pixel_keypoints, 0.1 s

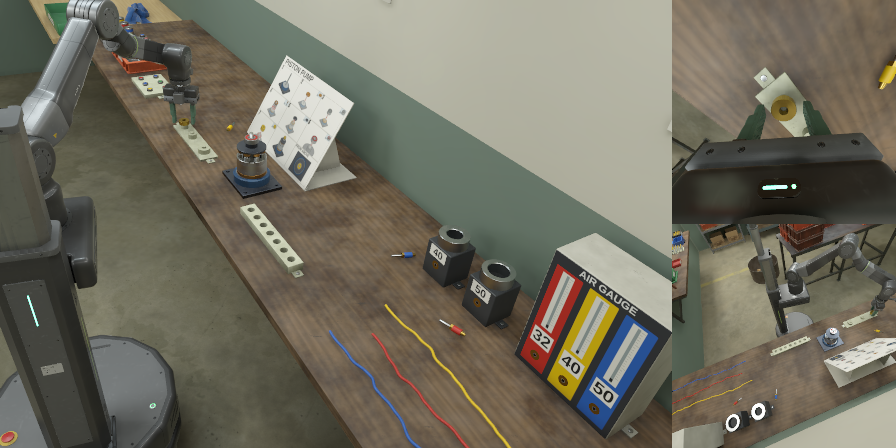R -531 -364 1919, -8 81 59, 100 8 2, 54. Base. Camera 911, 8 -81 -58

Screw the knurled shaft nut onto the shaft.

R345295500344343500353344500 B500500500
